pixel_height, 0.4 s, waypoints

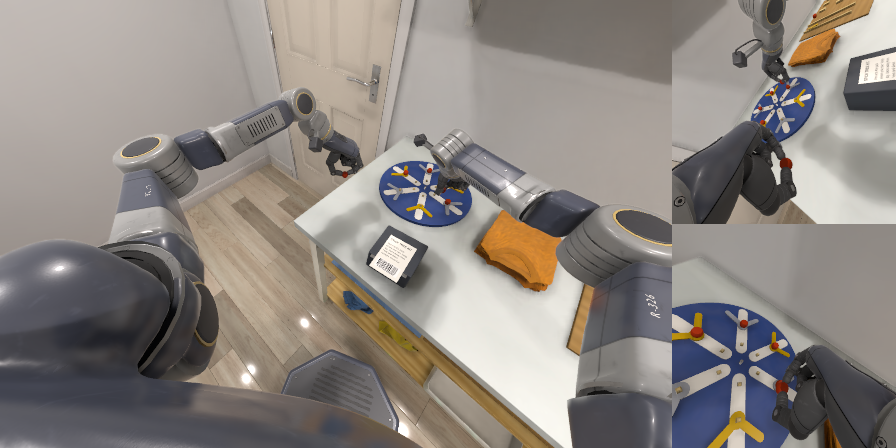R 339 506 506, 0 100 0, 81 0 59, 5, tips 17 32 107, 18 60 108, 6 46 63, -10 43 56, -22 42 51. L 27 452 521, 1 100 0, -98 0 -17, 5, tips 18 -32 107, 18 -60 108, 7 -45 63, -10 -43 55, -22 -42 51. Base. Head 20 53. Camera 584, 0 80 60, 100 0 0

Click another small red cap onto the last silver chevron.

R442191077500499500495t500504497i501494496m500499501r500500500l501499501 L344174132500500500495t500496497i501507496m500500500r500500500l500500500 B514508586 E499500
